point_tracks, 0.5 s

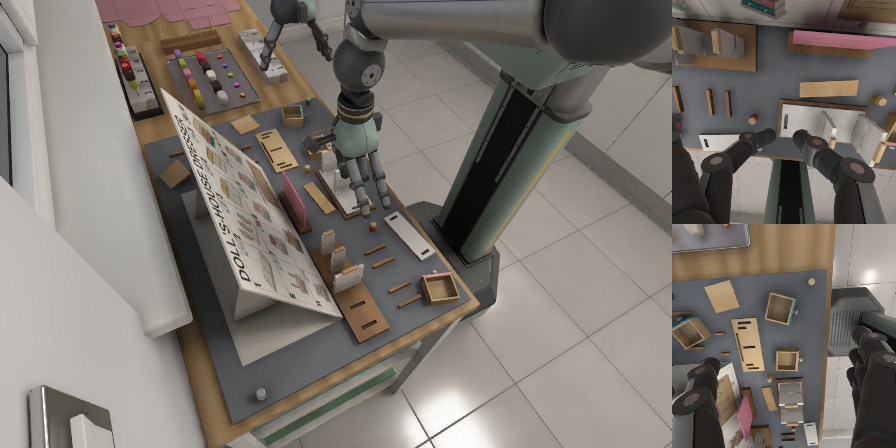R -92 -379 843, -4 58 81, 89 -36 30, 126, tips 0 -75 145, 23 74 147, 0 74 147, -23 74 147. L 27 -91 730, -3 62 78, -46 -70 54, 16, tips 0 18 145, 23 -103 129, 0 -16 146, -23 -98 133. Base. Camera 1471, 5 -58 -81
0: (291.5, -1.3, 0.745)
1: (264.0, 62.8, 0.821)
2: (323.3, 48.5, 0.865)
3: (0.000, -0.075, 0.145)
4: (0.023, 0.074, 0.147)
5: (0.000, 0.074, 0.147)
6: (-0.023, 0.074, 0.147)
10: (352.7, 126.1, 0.636)
11: (344.2, 170.8, 0.740)
12: (353.0, 182.4, 0.721)
13: (0.000, 0.018, 0.145)
14: (0.023, -0.103, 0.129)
15: (0.000, -0.016, 0.146)
16: (-0.023, -0.098, 0.133)
base: (0.000, 0.000, 0.000)

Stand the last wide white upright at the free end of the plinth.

0: (291.8, -1.3, 0.745)
1: (264.2, 62.7, 0.821)
2: (323.5, 48.5, 0.865)
10: (357.1, 180.7, 0.556)
11: (346.1, 220.3, 0.662)
12: (355.9, 235.2, 0.643)
16: (-0.023, -0.102, 0.129)
